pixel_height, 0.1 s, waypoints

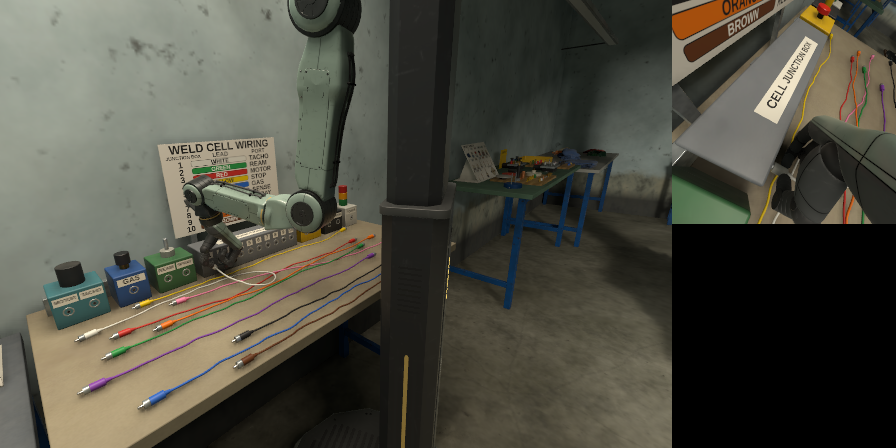R -390 425 915, -37 91 -21, 69 42 59, 2, tips 21 40 128, 25 69 132, 8 54 76, -14 51 68. Base. Camera 458, -1 30 95, 100 3 0

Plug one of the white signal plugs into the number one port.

R216265043500499501505t501495500i500505499m500499501r500500501 B500500500
